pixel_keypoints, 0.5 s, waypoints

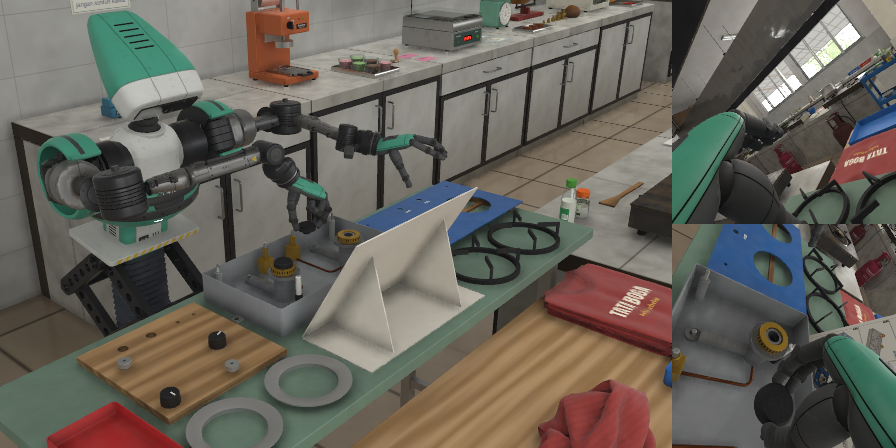R -67 -2 1797, -1 92 40, 87 -19 45, 37, tips 15 18 124, 24 71 126, 6 70 125, -10 43 56, -22 42 51. L 228 -139 1954, 69 72 11, -68 58 45, 96, tips 15 12 123, 21 -106 124, 4 -106 125, -13 -107 122, -28 -104 102. Base. Camera 872, 0 -92 -40

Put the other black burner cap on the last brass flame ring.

R509414538501486539517481535t502514498i499492498m500494499r500500501l501500500 L556367500571438500604397500i500500500m500500500 B500500500
